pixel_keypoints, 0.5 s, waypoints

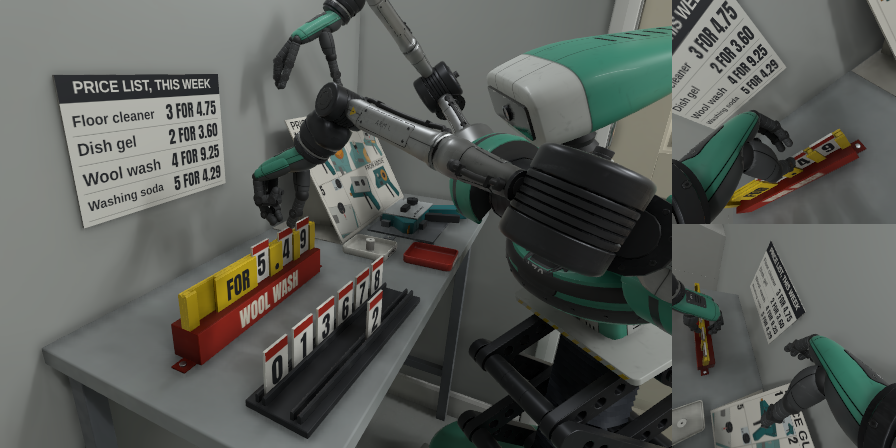R -51 -283 846, -2 94 35, -95 9 -29, 96, tips 15 -12 123, 21 106 124, 4 106 125, -13 107 122, -28 104 102. L -89 -11 715, -7 93 37, 89 23 -40, 15, tips 15 -32 125, 24 -62 125, 6 -62 125, -10 -41 66, -22 -39 60. Base. Camera 1178, 2 -94 -35

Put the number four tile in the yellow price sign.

R474190500 L451400507454506509442500504t500494500i500504500m500505500l500500500 B500500500
